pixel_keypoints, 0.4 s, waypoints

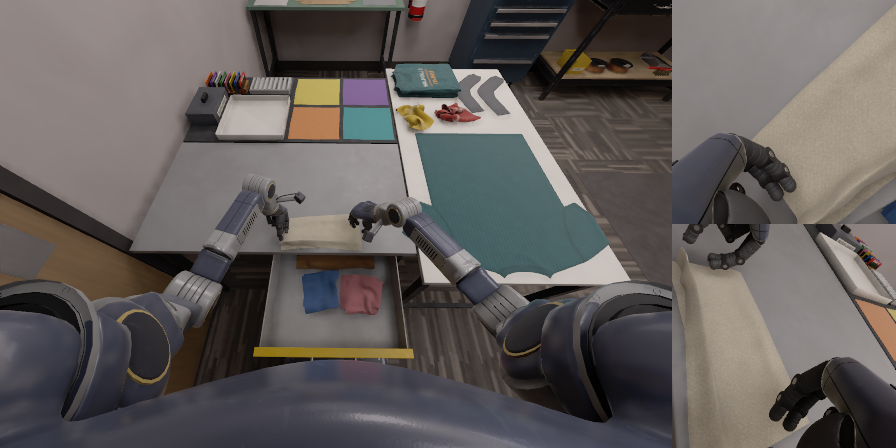R 83 12 807, 0 50 87, -70 -62 35, 21, tips 15 29 124, 24 65 125, 6 65 125, -10 40 66, -22 39 60. L -188 33 813, 0 88 47, 0 47 -88, 33, tips 15 -23 125, 23 -71 126, 7 -71 125, -10 -40 66, -22 -40 59. Base. Head 0 60. Camera 1531, 0 -50 -87

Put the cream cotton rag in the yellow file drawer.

R526475500t500500500i500500500m500500500r500500500l501500499 L441465430443511482448498462t500500500i500500500m500500500r500500500l501500500 E501500
